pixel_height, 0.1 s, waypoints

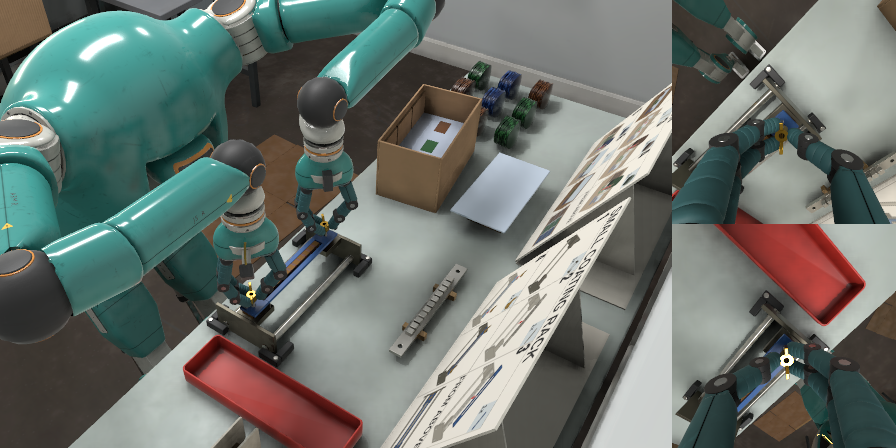R -131 769 688, 0 100 -1, -99 -1 -17, 5, tips 0 -11 145, 12 11 146, -12 11 147. L -23 768 843, 1 100 0, 99 -1 16, 5, tips 0 12 145, 12 -11 147, -12 -10 146. Base. Camera 858, -1 68 74, 100 1 0

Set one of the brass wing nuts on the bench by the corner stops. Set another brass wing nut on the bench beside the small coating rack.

R252289095500502500495t500511495i500492497m500492497 L325219095500502500495t500490496i500508497m500508497 B500500500
